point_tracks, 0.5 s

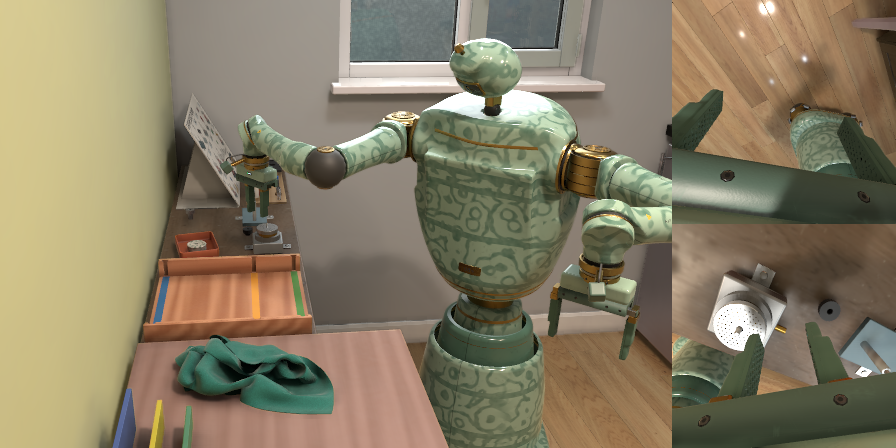R -207 -38 1876, -1 92 39, -73 -27 62, 41. L 430 197 1215, -2 92 38, -81 -24 53, 110. Camera 779, 2 -92 -38
0: (255.2, 165.4, 1.830)
1: (264.3, 211.8, 1.857)
2: (248.9, 205.7, 1.895)
10: (598.0, 275.7, 1.169)
11: (549.8, 326.7, 1.249)
12: (626.1, 351.2, 1.180)

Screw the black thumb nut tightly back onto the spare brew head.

0: (244.8, 172.7, 1.886)
1: (253.6, 217.6, 1.914)
2: (238.9, 211.6, 1.952)
10: (598.0, 275.7, 1.169)
11: (549.8, 326.7, 1.249)
12: (626.1, 351.1, 1.180)
